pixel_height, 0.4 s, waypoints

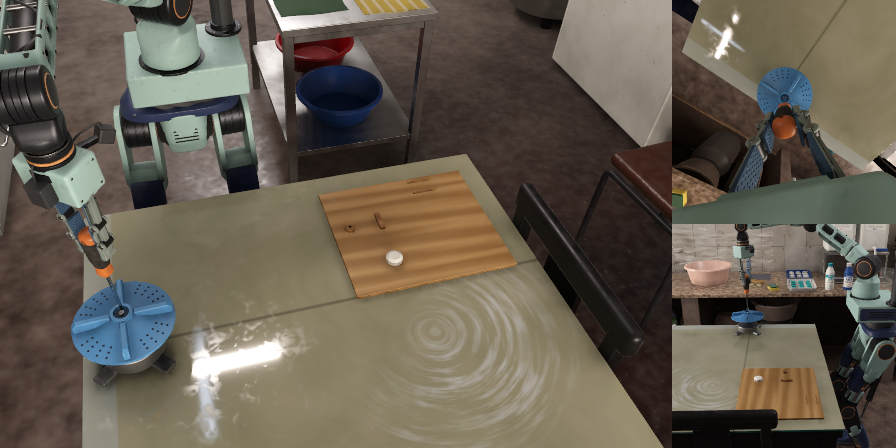R -366 715 665, 4 100 5, 91 -2 -41, 31. Base. Camera 1009, 1 71 71, 100 -2 0

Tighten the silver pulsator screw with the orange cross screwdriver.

R095243290500500500469 B500500500
